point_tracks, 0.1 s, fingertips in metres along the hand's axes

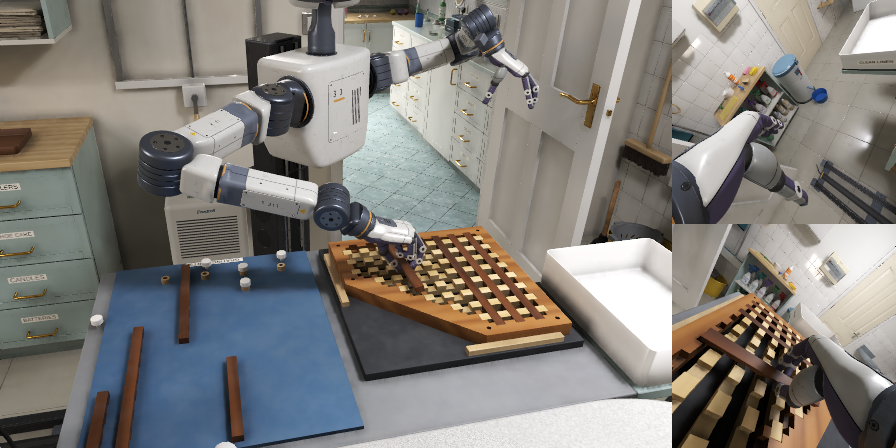R 145 85 1174, 30 83 47, 93 -36 4, 13, tips 15 33 124, 23 61 125, 6 61 124, -10 42 56, -22 42 51. L 463 -327 1488, 0 88 47, -95 -15 27, 96, tips 15 12 123, 21 -106 124, 4 -106 125, -13 -107 122, -28 -104 102. Base. Camera 700, 1 -88 -48
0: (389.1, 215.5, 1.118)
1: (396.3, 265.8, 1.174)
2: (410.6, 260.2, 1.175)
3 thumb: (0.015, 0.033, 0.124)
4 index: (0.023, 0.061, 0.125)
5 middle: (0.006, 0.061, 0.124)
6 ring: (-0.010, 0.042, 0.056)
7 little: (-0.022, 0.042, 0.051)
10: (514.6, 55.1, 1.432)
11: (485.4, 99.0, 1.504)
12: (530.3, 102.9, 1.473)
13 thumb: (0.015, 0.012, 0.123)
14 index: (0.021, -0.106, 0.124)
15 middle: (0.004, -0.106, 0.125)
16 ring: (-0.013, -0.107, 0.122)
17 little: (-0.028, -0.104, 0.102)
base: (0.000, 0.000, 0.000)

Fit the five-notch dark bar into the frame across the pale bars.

0: (389.1, 216.4, 1.120)
1: (398.8, 265.1, 1.177)
2: (407.5, 261.7, 1.178)
3 thumb: (0.017, 0.051, 0.118)
4 index: (0.022, 0.050, 0.121)
5 middle: (0.006, 0.053, 0.121)
6 ring: (-0.011, 0.042, 0.056)
7 little: (-0.021, 0.041, 0.051)
10: (514.6, 55.1, 1.432)
11: (485.5, 99.0, 1.505)
12: (530.3, 102.9, 1.473)
